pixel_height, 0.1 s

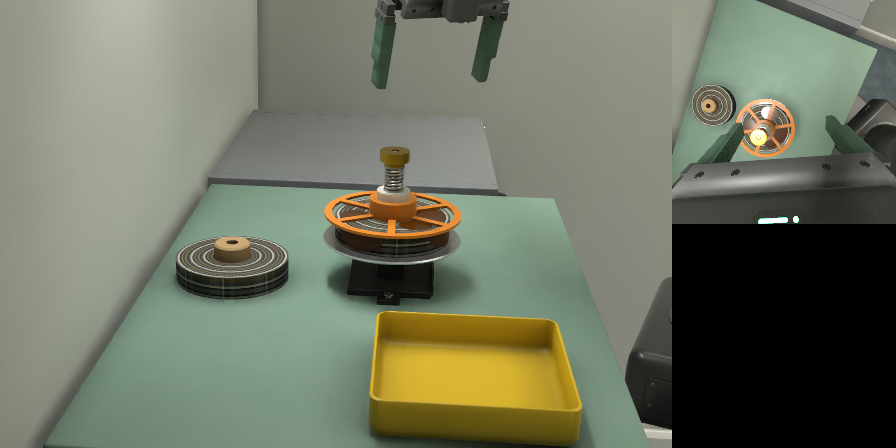R 107 216 1069, -10 96 25, 93 0 37, 110. Camera 441, 1 34 94, 100 -2 0

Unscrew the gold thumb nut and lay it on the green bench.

R417086215482503494500
